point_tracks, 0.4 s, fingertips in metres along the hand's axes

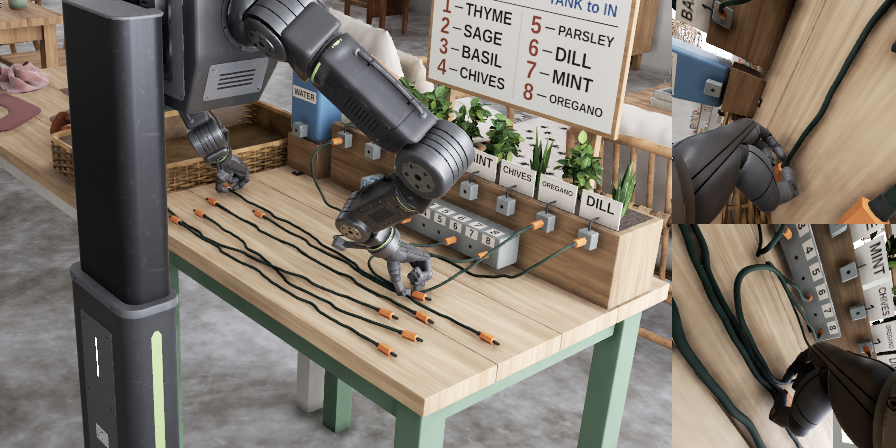R 145 132 1792, 26 96 11, 70 -26 66, 5, tips 14 27 90, 15 53 91, 5 36 62, -8 34 56, -18 33 50. L -250 -76 2239, -30 70 65, -77 22 -60, 5, tips 14 -27 90, 15 -52 91, 5 -36 62, -8 -34 56, -18 -33 50. Base. Camera 826, 4 -92 -39
0: (396.8, 231.9, 1.779)
1: (408.5, 295.7, 1.783)
2: (417.2, 291.5, 1.800)
3 thumb: (0.014, 0.027, 0.090)
4 index: (0.015, 0.053, 0.091)
5 middle: (0.005, 0.036, 0.062)
6 ring: (-0.008, 0.034, 0.056)
7 little: (-0.018, 0.033, 0.050)
10: (239.8, 151.7, 2.162)
11: (223.4, 191.5, 2.232)
12: (232.3, 189.4, 2.246)
13 thumb: (0.014, -0.027, 0.090)
14 index: (0.015, -0.052, 0.091)
15 middle: (0.005, -0.036, 0.062)
16 ring: (-0.008, -0.034, 0.056)
17 little: (-0.018, -0.033, 0.050)
base: (0.000, 0.000, 0.000)

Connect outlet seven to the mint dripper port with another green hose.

0: (396.8, 234.1, 1.781)
1: (408.3, 298.0, 1.785)
2: (417.3, 293.6, 1.802)
3 thumb: (0.015, 0.026, 0.091)
4 index: (0.015, 0.054, 0.092)
5 middle: (0.005, 0.036, 0.063)
7 little: (-0.018, 0.033, 0.051)
10: (240.0, 152.8, 2.162)
11: (223.5, 192.6, 2.232)
12: (232.5, 190.4, 2.247)
14 index: (0.014, -0.052, 0.091)
